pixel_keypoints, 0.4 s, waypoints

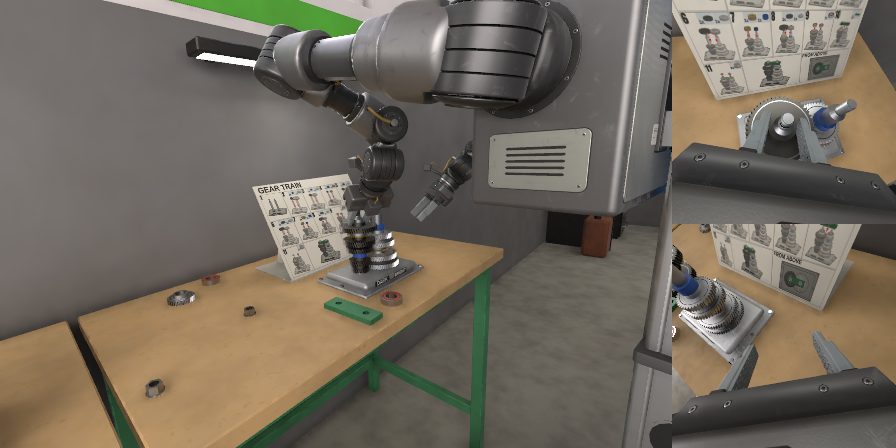R 271 -31 1107, -66 73 16, 0 -22 98, 76. L 59 -13 890, -20 56 80, 94 -12 32, 37. Base. Camera 358, -6 -97 -22

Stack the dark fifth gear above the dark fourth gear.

R606444500 L534448500534489503508494497 B500500500
